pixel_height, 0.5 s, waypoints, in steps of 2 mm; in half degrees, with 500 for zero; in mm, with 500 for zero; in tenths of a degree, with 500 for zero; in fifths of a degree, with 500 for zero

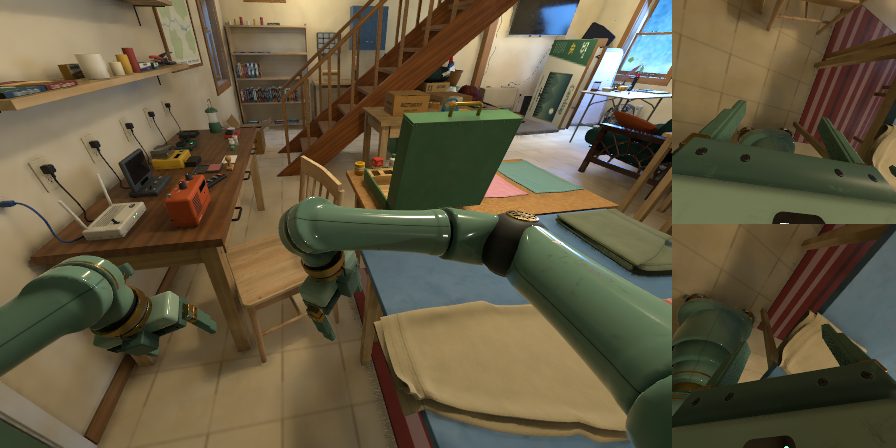R 14 418 323, 24 97 7, 50 -19 85, 100. L -286 448 280, 16 94 30, 93 -24 26, 100. Base. Head -20 34. Camera 1332, 0 57 82, 100 0 0

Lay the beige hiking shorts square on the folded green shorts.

R338303453489439474500 L211350437505503477500 B500500500
